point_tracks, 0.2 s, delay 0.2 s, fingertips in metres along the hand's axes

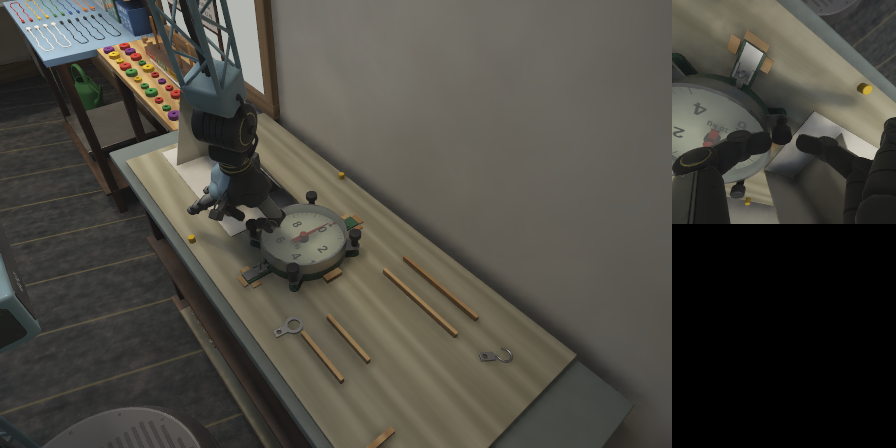R -185 -6 934, -1 58 82, -92 -33 22, 29, tips 0 -27 158, 30 125 157, 0 25 161, -30 124 157. Camera 722, 1 -72 -69
0: (240.4, 184.4, 0.837)
1: (259.6, 224.1, 0.929)
2: (240.0, 216.8, 0.940)
3 thumb: (0.000, -0.027, 0.158)
4 index: (0.030, 0.125, 0.157)
5 middle: (0.000, 0.025, 0.161)
6 ring: (-0.030, 0.124, 0.157)

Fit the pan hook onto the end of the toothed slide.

0: (234.7, 150.1, 0.781)
1: (254.7, 195.8, 0.873)
2: (235.9, 188.8, 0.884)
3 thumb: (0.000, -0.026, 0.158)
5 middle: (0.000, 0.022, 0.160)
